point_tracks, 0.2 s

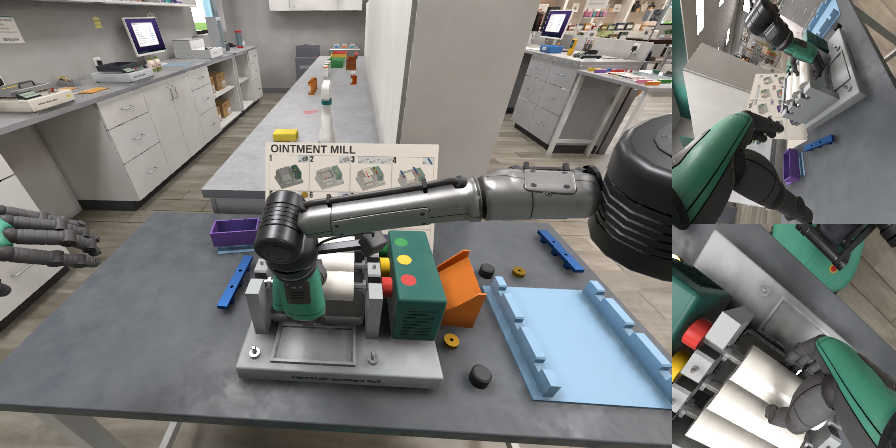R -31 107 519, 7 0 100, 0 100 0, 47, tips 15 17 124, 20 79 126, 4 79 126, -13 78 122, -27 75 109. L -383 65 390, 7 42 91, -93 35 -9, 96, tips 15 12 123, 21 -106 124, 4 -106 125, -13 -107 122, -28 -104 102. Base. Head 3 30. Camera 1340, 0 -82 -58
0: (306.1, 302.3, 0.399)
1: (317.3, 264.6, 0.519)
2: (317.2, 302.7, 0.519)
3: (0.015, 0.017, 0.124)
4: (0.020, 0.079, 0.126)
5: (0.004, 0.079, 0.126)
6: (-0.013, 0.078, 0.122)
7: (-0.027, 0.075, 0.109)
10: (-76.0, 238.7, 0.281)
11: (-0.9, 288.7, 0.385)
12: (89.0, 256.3, 0.396)
13: (0.015, 0.012, 0.123)
14: (0.021, -0.106, 0.124)
15: (0.004, -0.106, 0.125)
16: (-0.013, -0.107, 0.122)
17: (-0.028, -0.104, 0.102)
base: (0.000, 0.000, 0.000)
head: (0.048, 0.517)

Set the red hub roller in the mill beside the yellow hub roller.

0: (305.8, 303.1, 0.397)
1: (317.2, 265.1, 0.517)
2: (317.1, 303.3, 0.517)
3: (0.015, 0.016, 0.124)
4: (0.020, 0.078, 0.126)
5: (0.004, 0.079, 0.125)
6: (-0.013, 0.079, 0.122)
7: (-0.027, 0.077, 0.109)
10: (-77.1, 239.0, 0.280)
11: (-1.5, 288.9, 0.384)
12: (88.6, 256.5, 0.395)
